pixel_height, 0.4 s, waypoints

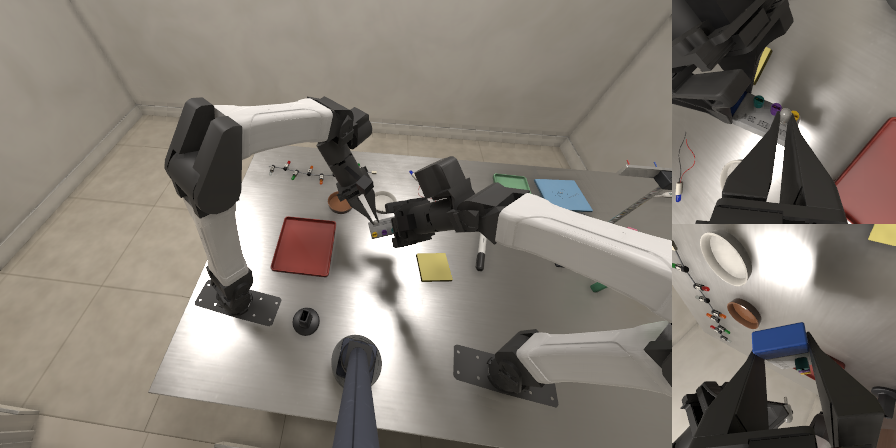R 164 522 369, -45 80 40, 19 53 -83, 42. L 84 482 351, 50 78 -37, -86 40 -31, 9. Camera 635, 0 82 57, 100 0 0

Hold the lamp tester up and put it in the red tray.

R402219114500500500495 L381220155499500500496
